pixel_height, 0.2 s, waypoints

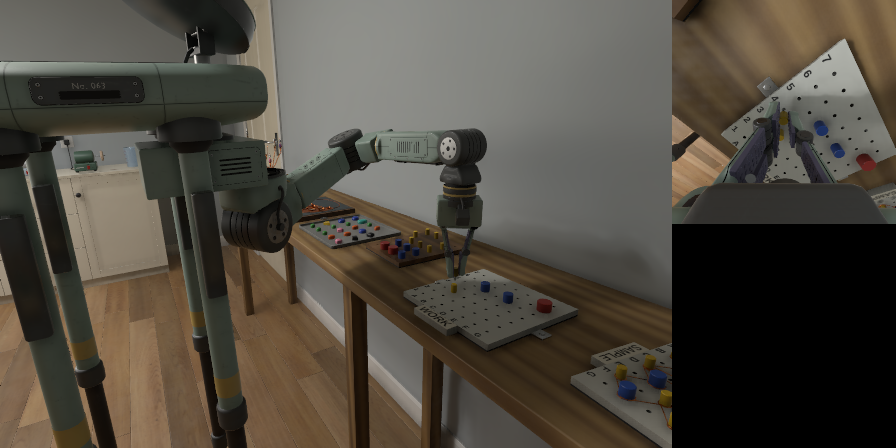R 237 329 782, 0 100 0, 98 0 -19, 10. Base. Camera 383, -1 28 96, 100 4 0

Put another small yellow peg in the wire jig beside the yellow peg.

R455269046500500500490 B500500500
